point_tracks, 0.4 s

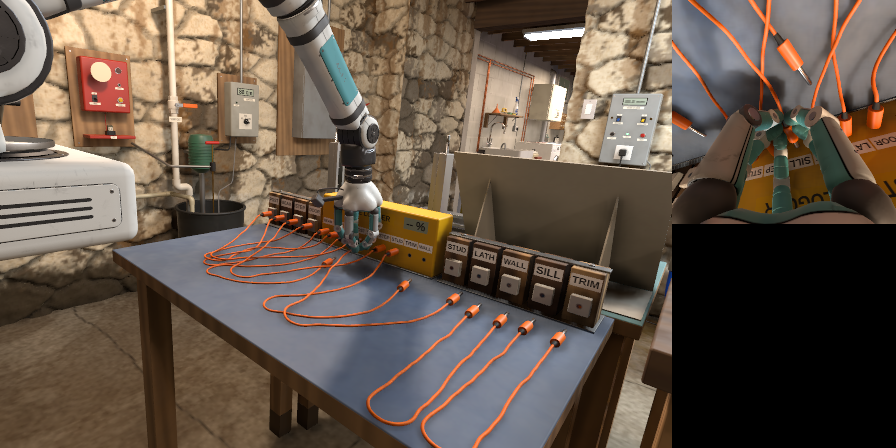R 51 46 917, 2 94 33, 47 -30 83, 16, tips 0 -15 147, 13 -4 146, 12 13 147, -13 9 146, -8 -4 144. Base. Camera 1074, 6 -97 -24
0: (357.4, 192.5, 0.878)
1: (354.0, 246.1, 0.902)
2: (360.8, 240.6, 0.933)
3: (0.000, -0.015, 0.147)
4: (0.013, -0.004, 0.146)
5: (0.012, 0.013, 0.147)
6: (-0.013, 0.009, 0.146)
7: (-0.008, -0.004, 0.144)
base: (0.000, 0.000, 0.000)

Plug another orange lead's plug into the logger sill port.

0: (356.7, 192.2, 0.877)
1: (357.1, 243.8, 0.913)
2: (360.8, 240.4, 0.929)
3: (0.000, -0.009, 0.144)
4: (0.007, -0.002, 0.143)
5: (0.003, 0.005, 0.142)
6: (-0.004, 0.006, 0.142)
7: (-0.005, -0.002, 0.143)
